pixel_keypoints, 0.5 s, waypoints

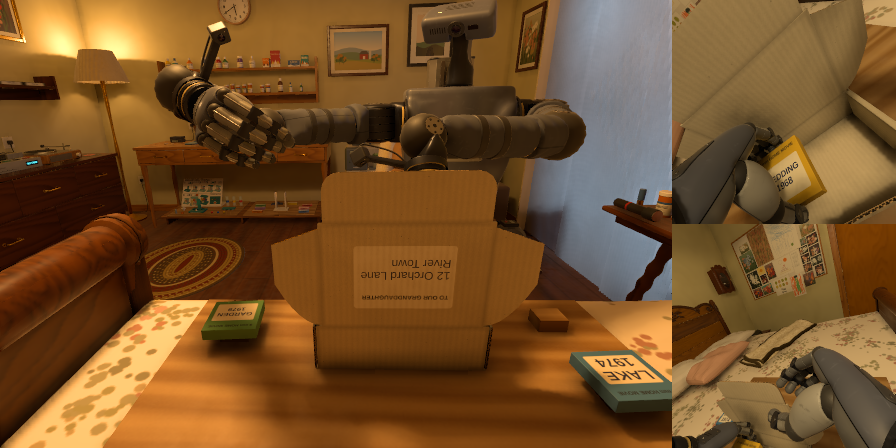R -69 -109 454, 87 49 3, -5 15 -99, 28, tips 15 25 124, 21 68 126, 4 68 125, -12 69 122, -28 71 109. L 124 80 533, 2 95 32, 4 -32 95, 75, tips 15 -2 125, 21 -91 126, 4 -92 125, -12 -91 121, -28 -90 109. Base. Camera 362, -2 -95 -32

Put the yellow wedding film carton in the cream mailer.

R381338408474414408469414409t500500500i500500500r500500500l500500500 L584524535575612518584655549t499479500i499511501m501505500r500503500l501502501 B500500500
